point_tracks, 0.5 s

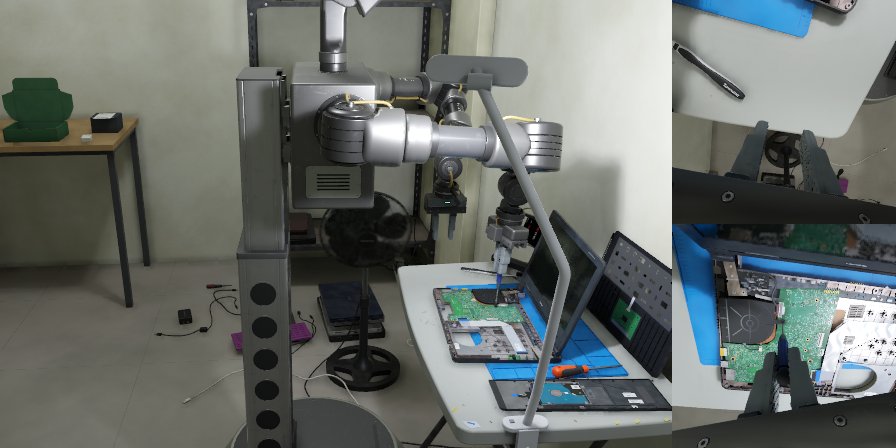R 411 109 1608, -9 94 33, 34 34 -88, 11. L 306 32 1835, -1 93 36, -100 2 -8, 33. Base. Camera 803, 1 -93 -36
0: (507.6, 221.4, 1.568)
1: (495.7, 263.9, 1.622)
2: (502.6, 268.9, 1.594)
10: (444.8, 194.2, 1.792)
11: (432.8, 234.3, 1.833)
12: (450.9, 233.9, 1.837)
base: (0.000, 0.000, 0.000)

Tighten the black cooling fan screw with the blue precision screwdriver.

0: (504.2, 219.6, 1.574)
1: (495.1, 265.2, 1.610)
2: (503.4, 266.1, 1.606)
10: (444.7, 194.2, 1.792)
11: (432.7, 234.2, 1.833)
12: (450.9, 233.8, 1.837)
